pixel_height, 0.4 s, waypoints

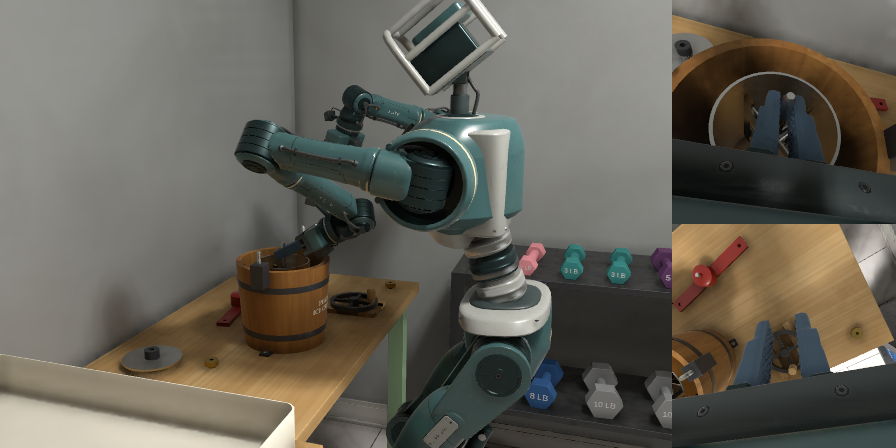R -10 303 1839, -30 94 16, 61 6 79, 22. L -126 430 1532, -84 46 27, 30 0 95, 9. Base. Camera 634, 0 23 97, 100 1 0

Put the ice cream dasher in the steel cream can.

R332173332 L281252204500500500519
